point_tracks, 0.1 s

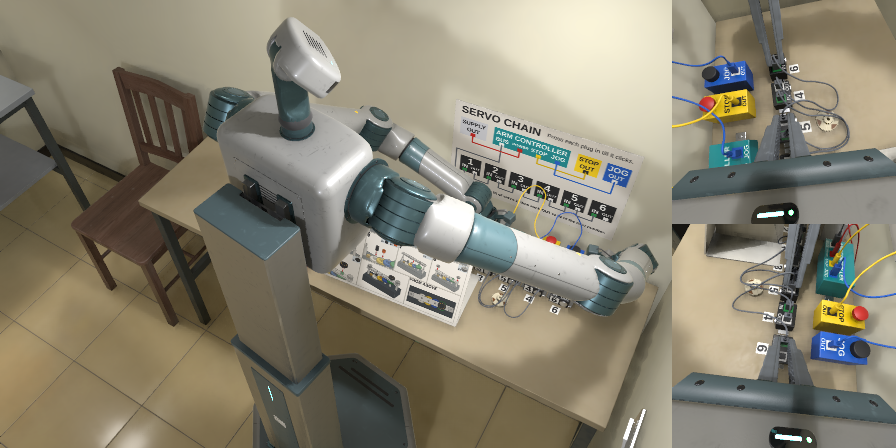R 627 177 1746, -40 34 85, 52 -68 51, 14. L 508 124 1799, 52 75 41, -55 66 -51, 14. Base. Camera 1528, -8 -65 -75
0: (594.5, 275.5, 1.644)
1: (560.0, 291.7, 1.737)
2: (564.1, 282.7, 1.755)
10: (495.8, 235.3, 1.750)
11: (511.0, 270.7, 1.790)
12: (515.9, 262.4, 1.807)
base: (0.000, 0.000, 0.000)

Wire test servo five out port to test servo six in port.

0: (595.0, 275.5, 1.643)
1: (559.4, 293.7, 1.733)
2: (565.3, 280.8, 1.758)
10: (496.1, 235.4, 1.749)
11: (510.2, 272.7, 1.785)
12: (517.1, 260.7, 1.810)
